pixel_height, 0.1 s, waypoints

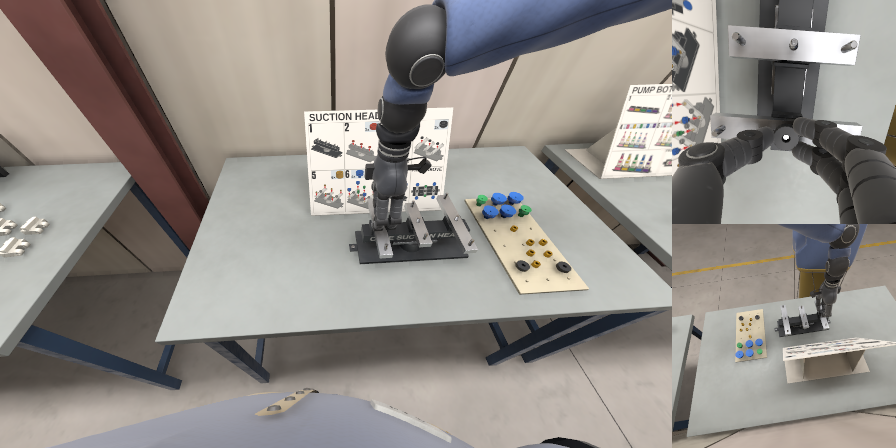R 108 448 414, 0 100 0, 8 0 -100, 19, tips 0 -22 177, 15 19 177, -15 20 177. Base. Camera 576, 0 76 65, 100 0 0

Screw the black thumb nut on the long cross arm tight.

R379215128500569499485t500509496i500495498m500495498 B500500500
